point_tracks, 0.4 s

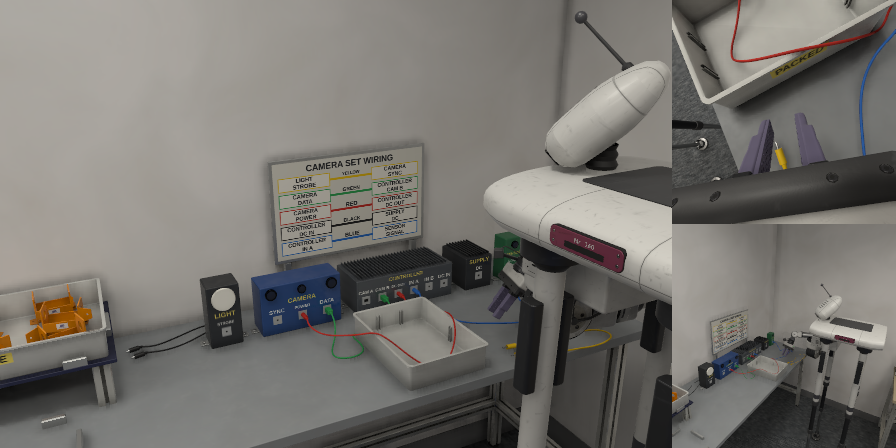R 417 226 1582, -53 82 21, -13 -33 94, 26. Base. Camera 838, -3 -95 -32
0: (521.9, 272.7, 1.556)
1: (498.1, 313.8, 1.560)
2: (491.4, 305.7, 1.603)
base: (0.000, 0.000, 0.000)

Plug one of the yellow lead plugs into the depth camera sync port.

0: (538.3, 284.2, 1.570)
1: (518.6, 327.0, 1.564)
2: (508.6, 319.0, 1.605)
